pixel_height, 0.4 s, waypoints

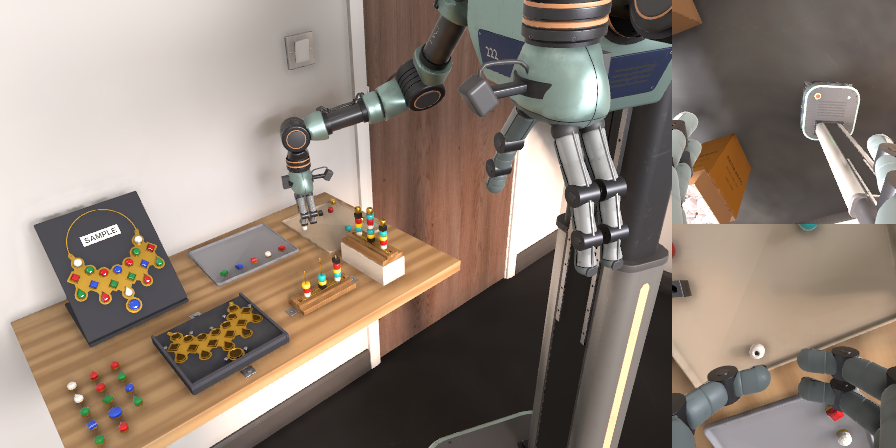R -132 693 1252, 1 100 0, 29 0 -96, 18, tips 0 -18 129, 12 17 131, -12 17 131. L 162 244 428, 0 100 0, -29 0 96, 126, tips 0 75 145, 12 -74 147, -12 -74 147. Base. Camera 739, -4 49 87, 100 8 0

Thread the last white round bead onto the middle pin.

R304221026500469500501t500500500i500500500m500500500 L541210496500500500500 B500500500
